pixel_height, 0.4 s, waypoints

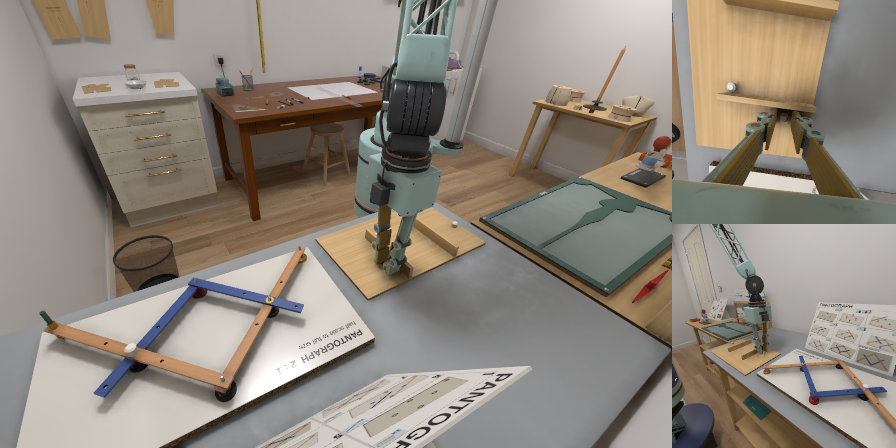R 135 476 533, 0 100 0, 52 0 -85, 30. Base. Camera 512, 2 58 81, 100 -3 0

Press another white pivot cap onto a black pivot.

R386258037500500499470 B500500500
